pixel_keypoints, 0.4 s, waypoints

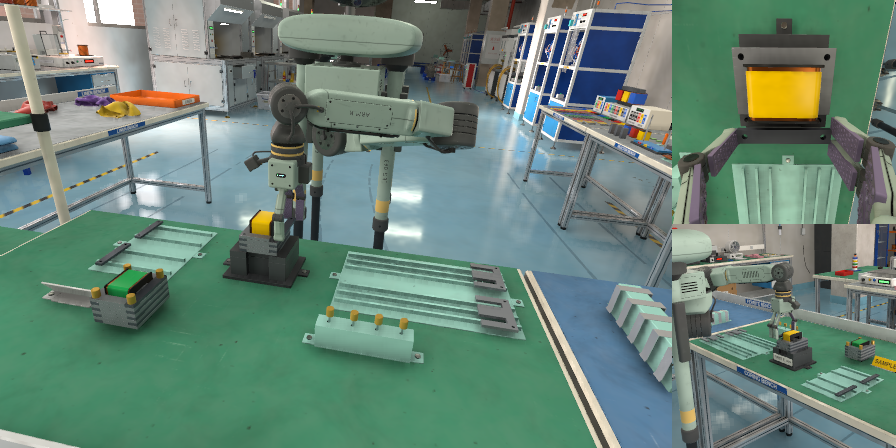R -102 2 831, -6 91 42, 18 -40 90, 95. Base. Camera 466, 6 -91 -42

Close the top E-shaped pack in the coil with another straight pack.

R449417500441515505456485495 B500500500
